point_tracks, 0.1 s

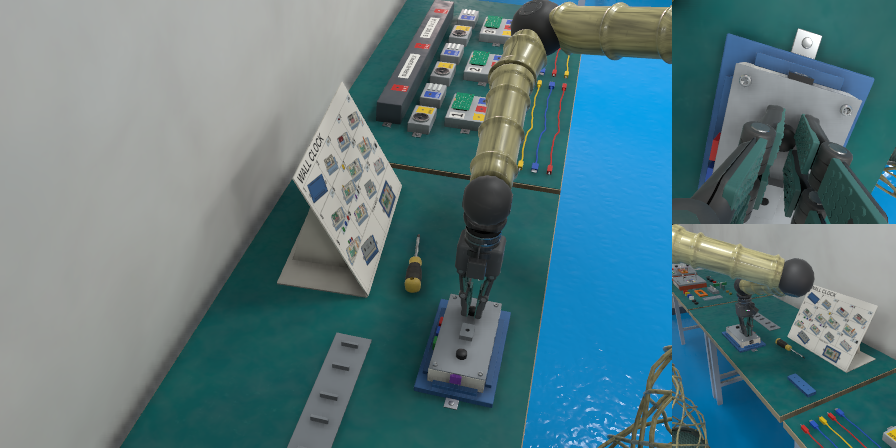R 259 147 1572, -1 81 58, 96 18 -24, 12. Base. Camera 1105, 0 -81 -58
0: (479.6, 250.6, 1.502)
1: (464.3, 299.6, 1.576)
2: (481.3, 303.0, 1.568)
base: (0.000, 0.000, 0.000)

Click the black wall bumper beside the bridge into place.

0: (478.4, 257.9, 1.512)
1: (463.5, 306.3, 1.586)
2: (480.4, 309.7, 1.578)
